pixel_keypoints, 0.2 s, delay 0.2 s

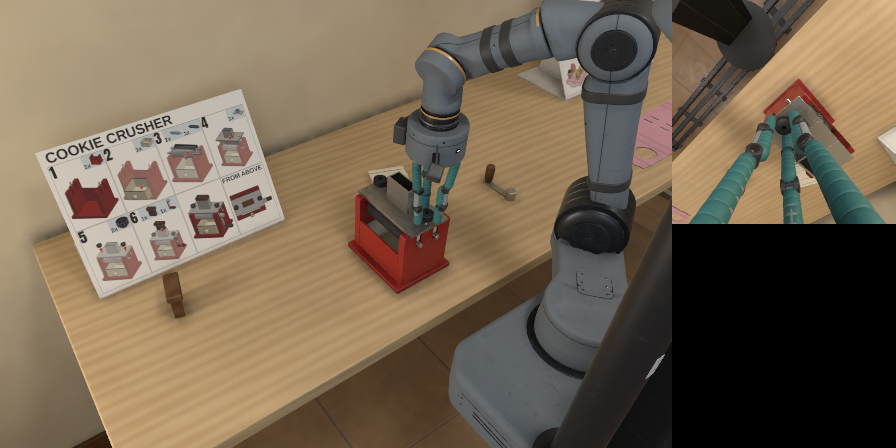R 168 -20 1069, 1 74 67, -83 38 -41, 25. Base. Camera 872, -1 -74 -67

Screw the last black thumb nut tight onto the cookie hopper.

R596408504596480502582491505 B500500500
